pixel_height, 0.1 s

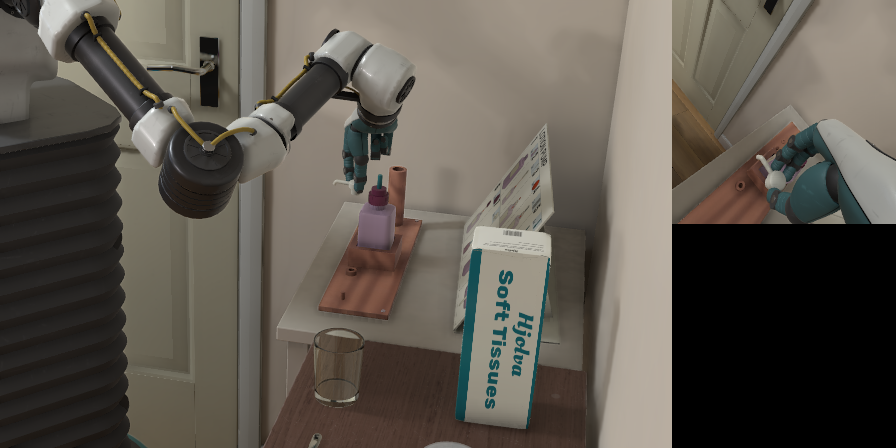R 59 640 1611, 0 100 0, -12 0 99, 14, tips 15 29 124, 24 59 125, 6 57 126, -10 42 56, -22 41 51. Base. Camera 823, 2 41 91, 100 -4 0

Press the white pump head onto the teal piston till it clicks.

R366163198500504500486t501515496i499493498m500493497r499501500l500500500 B500500500
